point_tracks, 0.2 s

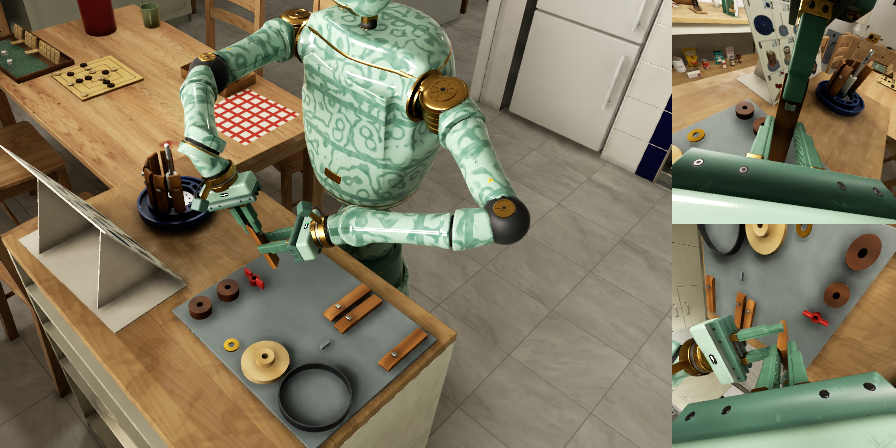R -177 5 1249, 38 74 56, -91 18 37, 11. L -149 41 1275, -91 18 37, 17 -65 74, 27. Base. Camera 1033, 4 -75 -66
0: (223.7, 181.2, 1.181)
1: (257.5, 224.1, 1.243)
2: (245.0, 226.7, 1.255)
10: (315.9, 232.3, 1.231)
11: (268.4, 234.8, 1.292)
12: (262.9, 249.5, 1.258)
base: (0.000, 0.000, 0.000)

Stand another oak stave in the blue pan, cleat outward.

0: (223.5, 181.1, 1.183)
1: (255.1, 224.4, 1.246)
2: (247.0, 226.1, 1.254)
10: (316.0, 231.9, 1.231)
11: (266.9, 238.7, 1.282)
12: (264.5, 244.9, 1.268)
